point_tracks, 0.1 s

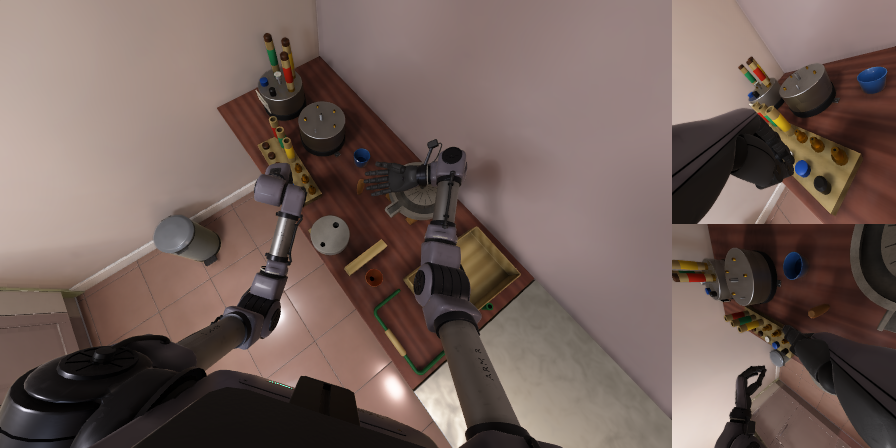R 107 -153 683, -98 5 -18, -18 -6 98, 28, tips 55 104 74, 30 140 102, 5 153 102, -20 145 98, -44 120 89. L -168 -144 805, 0 24 97, 9 97 -24, 0, tips 15 -43 124, 21 -53 126, 5 -50 125, -11 -51 122, -29 -52 109. Base. Camera 1722, 0 -31 -95
0: (406.4, 172.5, 0.705)
1: (372.8, 171.7, 0.660)
2: (367.5, 174.2, 0.707)
3: (0.055, 0.104, 0.074)
4: (0.030, 0.140, 0.102)
5: (0.005, 0.153, 0.102)
6: (-0.020, 0.145, 0.098)
7: (-0.044, 0.120, 0.089)
10: (280.3, 166.6, 0.688)
11: (288.4, 185.4, 0.802)
12: (288.2, 180.2, 0.807)
13: (0.015, -0.043, 0.124)
14: (0.021, -0.053, 0.126)
15: (0.005, -0.050, 0.125)
16: (-0.011, -0.051, 0.122)
17: (-0.029, -0.052, 0.109)
base: (0.000, 0.000, 0.000)

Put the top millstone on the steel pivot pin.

0: (402.4, 173.4, 0.704)
1: (369.0, 174.0, 0.657)
2: (363.7, 177.6, 0.704)
4: (0.030, 0.142, 0.098)
5: (0.005, 0.153, 0.103)
7: (-0.044, 0.122, 0.085)
10: (280.2, 166.5, 0.688)
11: (288.4, 185.4, 0.802)
12: (288.2, 180.2, 0.807)
13: (0.015, -0.047, 0.123)
14: (0.021, -0.050, 0.125)
15: (0.005, -0.049, 0.125)
